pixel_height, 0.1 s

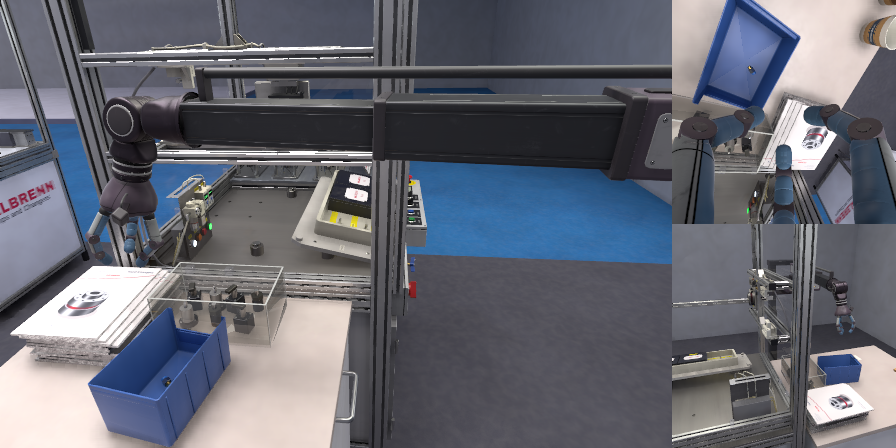R -387 356 652, -27 96 -5, -93 -25 26, 44, tips 0 -30 146, 26 15 147, -26 15 146. Camera 669, -1 43 90, 100 3 0

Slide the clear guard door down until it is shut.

R132251316499502503506t500495500i505502500m495503500
